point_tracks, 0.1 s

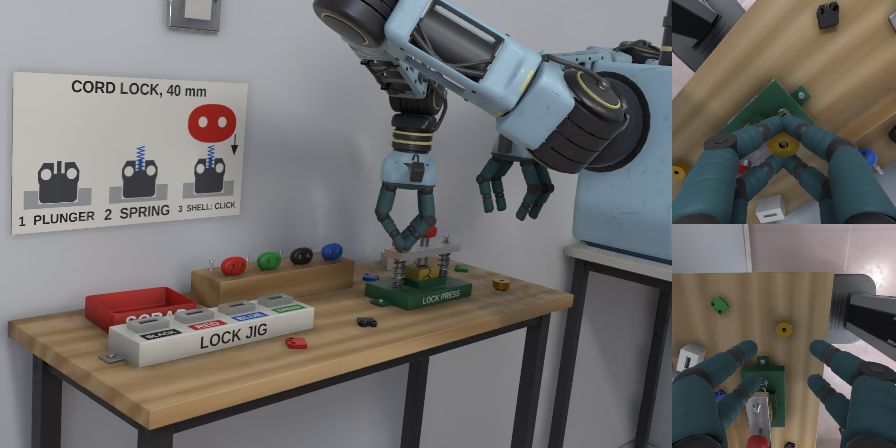R 292 -28 1394, -9 98 19, 70 20 -68, 46, tips 19 -31 131, 19 31 131, -19 31 131, -19 -31 131. L 100 21 1276, -9 98 19, -100 -8 -6, 0, tips 20 3 130, 19 -7 131, -19 -4 130, -19 3 130. Base. Camera 360, 9 -98 -19
0: (520.2, 134.2, 1.370)
1: (494.2, 202.7, 1.416)
2: (527.6, 210.0, 1.371)
3: (0.019, -0.031, 0.131)
4: (0.019, 0.031, 0.131)
5: (-0.019, 0.031, 0.131)
6: (-0.019, -0.031, 0.131)
10: (409.0, 158.7, 1.253)
11: (394.3, 236.5, 1.275)
12: (407.4, 237.5, 1.277)
13: (0.020, 0.003, 0.130)
14: (0.019, -0.007, 0.131)
15: (-0.019, -0.004, 0.130)
16: (-0.019, 0.003, 0.130)
base: (0.000, 0.000, 0.000)

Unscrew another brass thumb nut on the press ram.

0: (520.0, 134.1, 1.370)
1: (493.9, 202.6, 1.416)
2: (527.6, 210.0, 1.371)
4: (0.019, 0.030, 0.131)
10: (408.8, 158.3, 1.252)
11: (396.1, 237.3, 1.268)
12: (405.4, 236.2, 1.282)
13: (0.019, -0.006, 0.126)
14: (0.019, 0.008, 0.123)
15: (-0.019, 0.010, 0.123)
16: (-0.019, -0.010, 0.123)
